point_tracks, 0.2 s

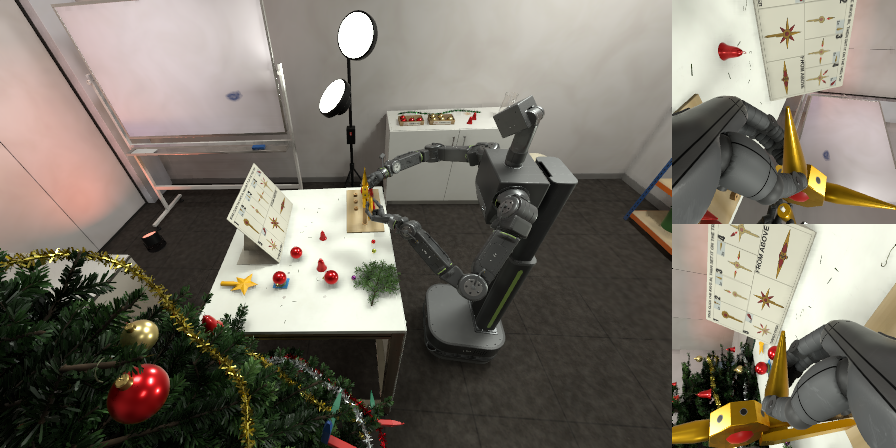R 143 -196 1327, -34 40 -85, -79 37 49, 14, tips 13 26 104, 20 51 105, 6 54 105, -8 35 47, -18 34 43. L 149 -91 1180, -33 -89 32, 78 -45 -43, 15, tips 13 -25 105, 19 -52 105, 6 -52 105, -9 -36 47, -18 -35 43. Base. Camera 1916, -7 -75 -66
0: (371.2, 175.1, 1.429)
1: (368.3, 180.0, 1.319)
2: (362.2, 183.1, 1.336)
3: (0.013, 0.026, 0.104)
4: (0.020, 0.051, 0.105)
5: (0.006, 0.054, 0.105)
6: (-0.008, 0.035, 0.047)
7: (-0.018, 0.034, 0.043)
10: (381.5, 226.9, 1.141)
11: (373.9, 199.5, 1.172)
12: (367.0, 203.5, 1.187)
13: (0.013, -0.025, 0.105)
14: (0.019, -0.052, 0.105)
15: (0.006, -0.052, 0.105)
16: (-0.009, -0.036, 0.047)
17: (-0.018, -0.035, 0.043)
base: (0.000, 0.000, 0.000)

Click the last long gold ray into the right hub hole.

0: (373.1, 177.6, 1.417)
1: (368.7, 178.4, 1.304)
2: (365.1, 180.7, 1.313)
3: (0.015, 0.045, 0.097)
4: (0.018, 0.041, 0.102)
5: (0.005, 0.043, 0.101)
10: (381.4, 227.0, 1.141)
11: (372.4, 200.4, 1.175)
12: (368.4, 202.7, 1.184)
13: (0.016, -0.045, 0.098)
14: (0.018, -0.044, 0.102)
15: (0.005, -0.041, 0.099)
17: (-0.018, -0.034, 0.044)
